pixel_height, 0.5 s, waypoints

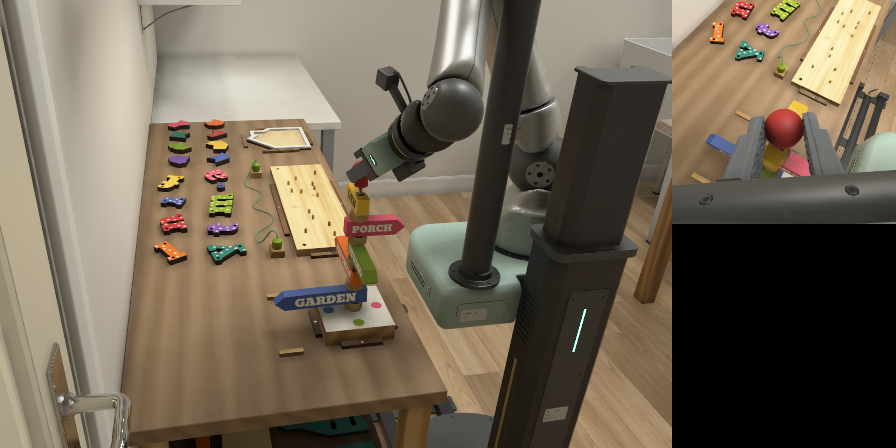R 59 384 892, -43 65 63, 72 -17 67, 30. Base. Camera 679, 2 48 88, 100 -4 0

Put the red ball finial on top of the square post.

R362170291500501500490
